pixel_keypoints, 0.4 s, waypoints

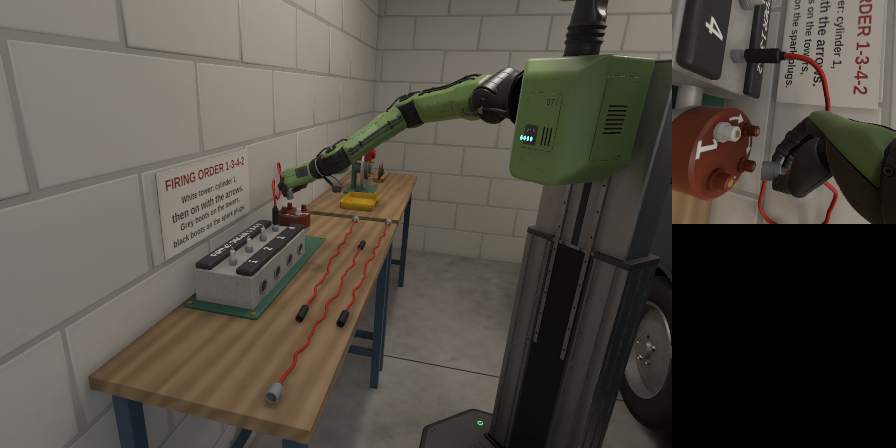R -158 -111 1367, -35 31 88, -92 7 -39, 12, tips 13 30 125, 27 59 127, 8 54 127, -10 43 55. Base. Camera 516, 3 -95 -32

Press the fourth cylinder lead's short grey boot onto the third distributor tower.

R461430499455450498449451502t504526491i495485494m497488494r500500500 B500500500
